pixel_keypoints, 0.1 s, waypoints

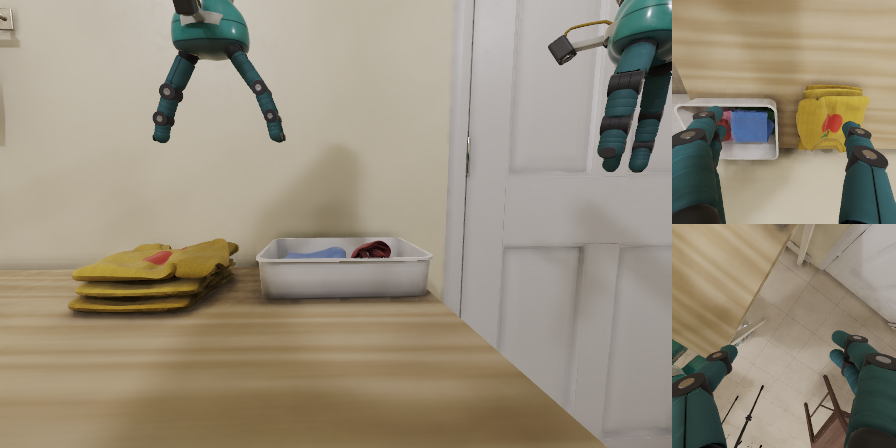R 296 -76 300, -10 98 15, 76 -3 65, 105, tips 0 -62 146, 12 60 147, -12 60 147. L -150 -121 373, 1 98 21, -100 1 0, 126, tips 0 75 146, 12 -74 147, -12 -74 147. Base. Head 0 6. Camera 952, 0 -99 -10

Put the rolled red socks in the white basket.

R811203500772374488787401510t500495500i500502499m500503499 L348192461297353446416352446t500500500i500501500m500500500 B500500500 E498500
